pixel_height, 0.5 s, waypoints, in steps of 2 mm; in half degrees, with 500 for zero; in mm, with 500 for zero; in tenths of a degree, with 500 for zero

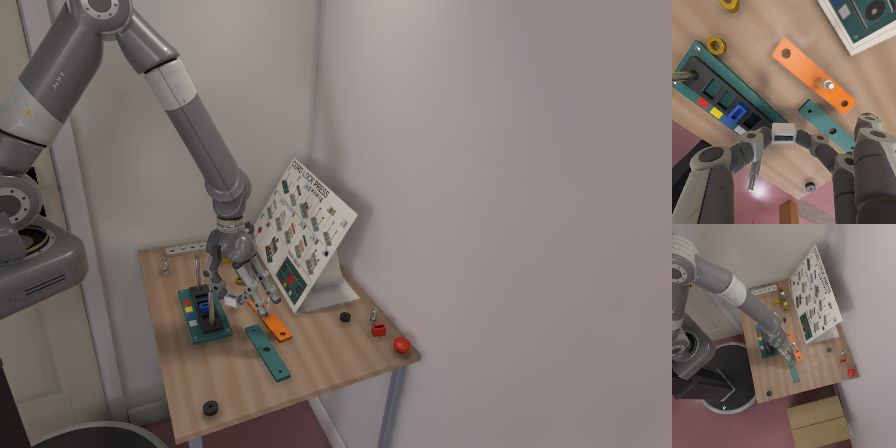R -195 658 860, 2 100 -8, 94 -5 -34, 27, tips 0 -27 175, 30 103 173, 0 24 178, -30 100 175. Base. Camera 1543, 4 46 89, 100 -9 0

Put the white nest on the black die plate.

R214291438499429500485t500512496i500505496m500484494r500500500 B500500500
